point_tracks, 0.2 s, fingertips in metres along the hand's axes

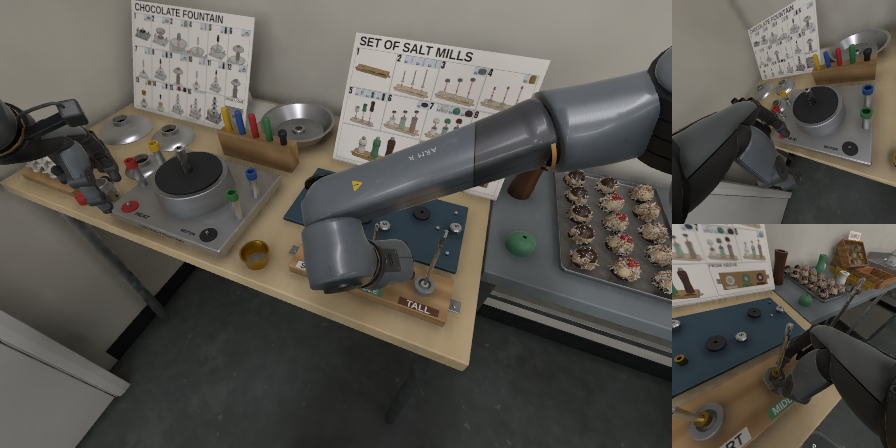R 68 73 566, -17 32 93, 97 -10 21, 8, tips 17 30 124, 25 64 125, 6 45 66, -13 42 58. L -352 -56 484, 10 65 76, 39 68 -63, 36, tips 17 -9 124, 26 -78 125, 6 -44 75, -13 -40 67. Base. Head 0 49. Camera 1391, 0 -66 -75
0: (396.5, 247.5, 0.454)
1: (365.5, 265.0, 0.563)
2: (380.5, 262.9, 0.569)
3 thumb: (0.017, 0.030, 0.124)
4 index: (0.025, 0.064, 0.125)
5 middle: (0.006, 0.045, 0.066)
6 ring: (-0.013, 0.042, 0.058)
10: (41.0, 115.4, 0.393)
11: (102.8, 197.8, 0.466)
12: (105.4, 175.8, 0.501)
13 thumb: (0.017, -0.009, 0.124)
14 index: (0.026, -0.078, 0.125)
15 middle: (0.006, -0.044, 0.075)
16 ring: (-0.013, -0.040, 0.067)
base: (0.000, 0.000, 0.000)
head: (0.000, 0.851)

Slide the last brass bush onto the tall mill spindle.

0: (402.3, 248.5, 0.427)
1: (367.9, 266.9, 0.536)
2: (385.1, 264.4, 0.543)
3 thumb: (0.017, 0.027, 0.124)
4 index: (0.025, 0.065, 0.125)
5 middle: (0.006, 0.044, 0.073)
6 ring: (-0.013, 0.040, 0.064)
10: (88.0, 120.8, 0.420)
11: (142.6, 194.9, 0.496)
12: (143.7, 178.7, 0.524)
13 thumb: (0.017, -0.017, 0.124)
14 index: (0.025, -0.068, 0.125)
16 ring: (-0.013, -0.040, 0.068)
